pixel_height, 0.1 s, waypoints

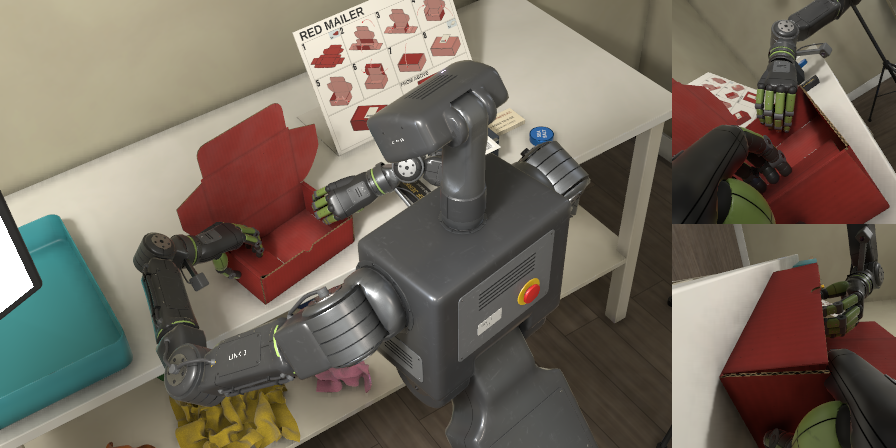R -138 1359 1427, -57 72 40, -72 -19 -67, 4, tips 15 33 124, 21 50 125, 4 52 125, -12 55 121, -28 60 109. L -298 1332 1279, 30 92 25, -71 39 -59, 44, tips 15 -18 124, 21 -77 125, 4 -78 125, -13 -75 122, -28 -77 109. Base. Camera 1391, -6 69 72, 100 9 0

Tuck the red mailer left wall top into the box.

R327217026502500503496t507542477i497479489m500487492r500493497l500499500 L246263055496501505484t500495499i500503500m500500500r500502500l500502500 B500500500
